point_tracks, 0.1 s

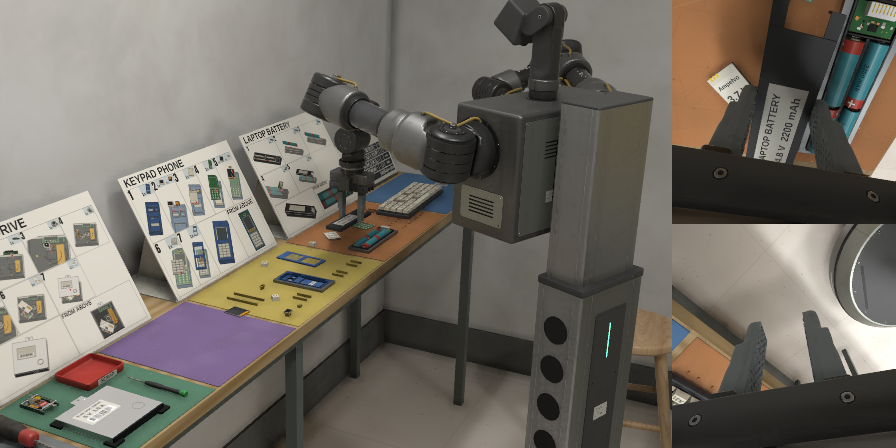R 408 -79 2478, -1 95 32, 54 28 -80, 32. L 41 -24 2378, -1 95 32, 87 17 -47, 44. Base. Camera 811, 1 -95 -32
0: (485.3, 152.1, 2.439)
1: (476.5, 192.0, 2.499)
2: (489.0, 196.7, 2.457)
10: (351.1, 170.5, 2.339)
11: (361.1, 216.1, 2.363)
12: (340.0, 212.2, 2.393)
base: (0.000, 0.000, 0.000)

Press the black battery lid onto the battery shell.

0: (485.3, 152.0, 2.439)
1: (476.4, 191.9, 2.498)
2: (488.9, 196.6, 2.457)
10: (358.8, 169.4, 2.360)
11: (367.1, 214.3, 2.387)
12: (349.2, 211.2, 2.411)
